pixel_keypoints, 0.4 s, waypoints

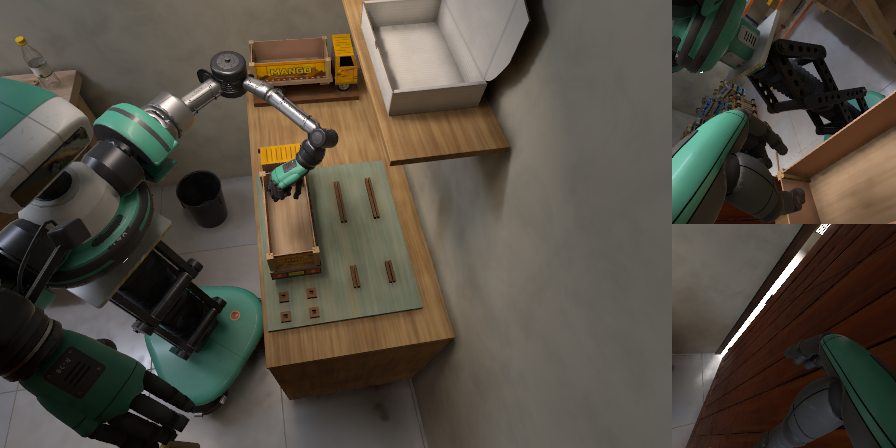R -229 194 486, -2 50 87, 88 42 -22, 96, tips 15 -12 123, 21 106 124, 4 106 125, -13 107 122, -28 104 102. L -144 -79 1153, -5 69 72, 97 -14 19, 27, tips 15 -18 125, 15 -75 126, 7 -44 74, -10 -42 65, -22 -41 58. Base. Camera 1275, 2 -50 -87

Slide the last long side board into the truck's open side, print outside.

R261711500 L435416491444465491431468492t500500500i500500500m500500500r500501501l501501501 B500500500
